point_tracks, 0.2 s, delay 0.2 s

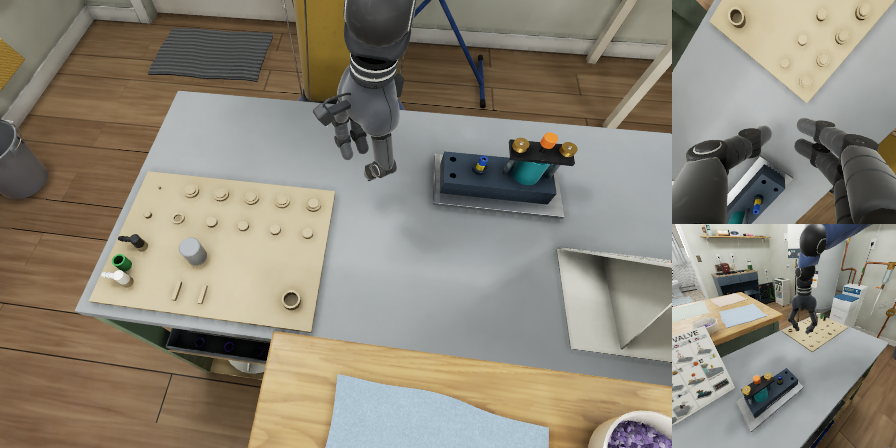R 45 -111 661, -1 47 88, -46 -78 41, 31, tips 0 -27 177, 15 26 178, -15 26 178. Base. Camera 704, -2 -48 -88
0: (367.8, 104.6, 0.555)
1: (369.3, 168.1, 0.650)
2: (354.6, 146.6, 0.671)
3: (0.000, -0.027, 0.177)
4: (0.015, 0.026, 0.178)
5: (-0.015, 0.026, 0.178)
base: (0.000, 0.000, 0.000)

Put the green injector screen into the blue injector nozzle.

0: (299.3, 126.4, 0.558)
1: (312.9, 185.8, 0.654)
2: (296.5, 165.8, 0.673)
5: (-0.015, 0.025, 0.178)
